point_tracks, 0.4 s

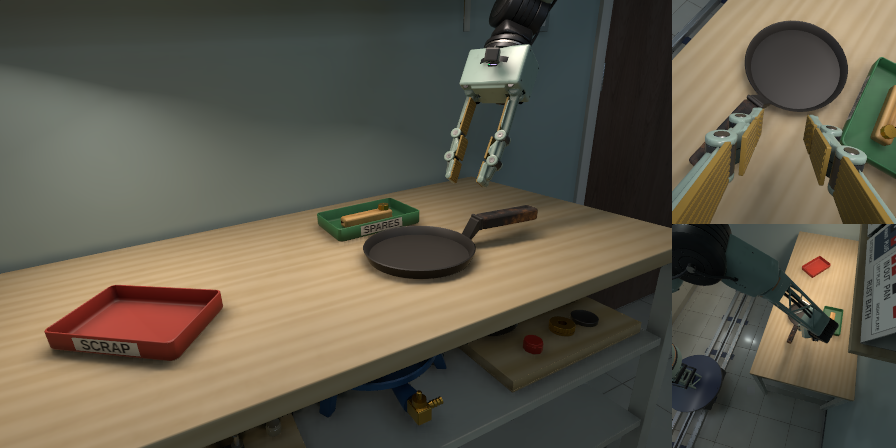R 263 -104 775, -31 95 -5, -72 -20 66, 52. Camera 1115, -8 -94 -34
0: (486.1, 112.9, 0.780)
1: (486.2, 172.2, 0.751)
2: (451.7, 168.0, 0.798)

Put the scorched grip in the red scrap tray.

0: (538.6, 122.2, 0.748)
1: (520.1, 177.6, 0.713)
2: (488.4, 170.9, 0.777)
